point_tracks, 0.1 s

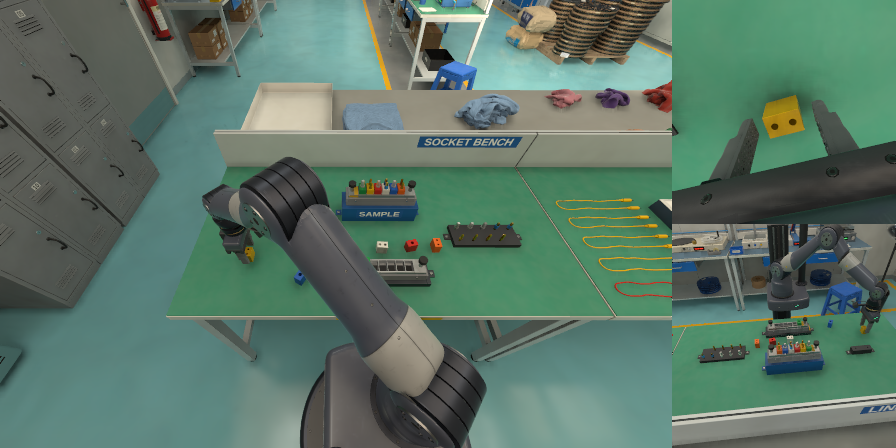R -276 85 793, 1 62 78, 0 78 -62, 56. Base. Head 0 52. Camera 713, 0 -62 -78
0: (234.4, 226.9, 0.699)
1: (249.1, 240.2, 0.817)
2: (243.9, 261.0, 0.770)
base: (0.000, 0.000, 0.000)
head: (0.001, 0.900)

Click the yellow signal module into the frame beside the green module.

0: (235.0, 227.9, 0.703)
1: (249.5, 241.0, 0.820)
2: (244.3, 261.8, 0.773)
